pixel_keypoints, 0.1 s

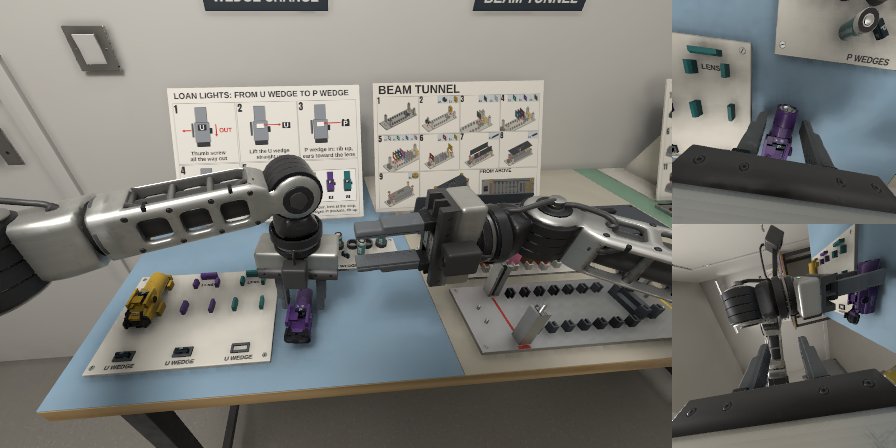R 34 27 330, -99 10 -2, 7 80 60, 40. L -53 123 462, 0 80 60, 100 2 -2, 46. Base. Camera 397, 0 -80 -59

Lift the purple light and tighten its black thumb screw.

R630517500 L461528496475612498459612496 B500500500
